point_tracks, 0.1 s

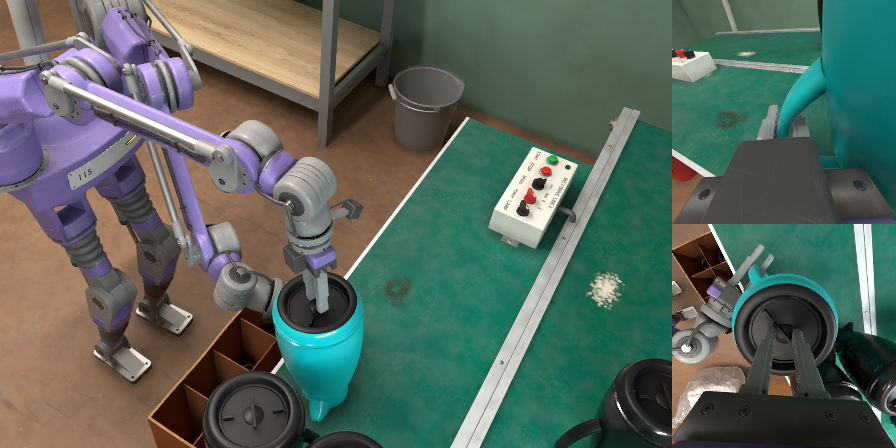R -31 122 1107, 5 72 70, 54 57 -62, 22. L 36 180 1304, 94 27 22, -7 76 -64, 15. Camera 1175, 5 -67 -74
0: (310.6, 246.8, 1.023)
1: (309.6, 289.6, 1.120)
2: (322.9, 305.8, 1.093)
10: (294.7, 301.3, 1.278)
11: (353.4, 324.2, 1.293)
12: (354.3, 308.6, 1.315)

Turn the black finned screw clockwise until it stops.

0: (309.8, 247.3, 1.023)
1: (313.6, 294.0, 1.113)
2: (319.0, 302.2, 1.099)
10: (294.4, 303.7, 1.276)
11: (353.8, 320.4, 1.300)
12: (353.8, 311.6, 1.312)
